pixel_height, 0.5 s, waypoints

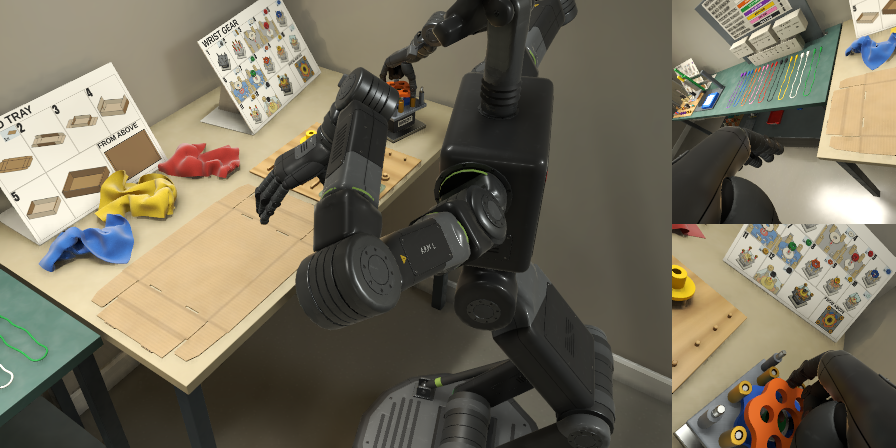R 144 939 1717, 0 100 1, -83 0 55, 55, tips 15 -1 125, 15 92 126, 6 45 63, -10 42 56, -22 41 51. L -77 682 870, 0 100 0, 100 0 7, 96, tips 15 12 123, 21 -106 124, 4 -106 125, -13 -107 122, -28 -104 102. Base. Camera 1069, -2 64 77, 100 3 0

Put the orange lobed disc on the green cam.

R395089129504499497485t500521501i501480500m500500500r500499501l500500500 L301205387500501500500 B500500500
